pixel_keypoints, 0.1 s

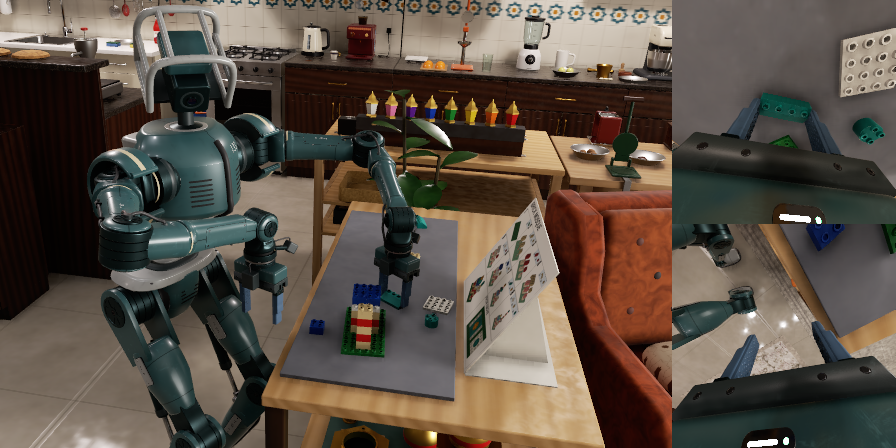R -164 193 1381, -3 92 39, 84 23 -48, 75. L 145 181 1578, -4 92 39, 66 32 -68, 62. Base. Camera 811, 3 -92 -39

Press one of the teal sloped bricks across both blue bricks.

R424556500409620500442639500 L560533495566607497547590494 B500500500
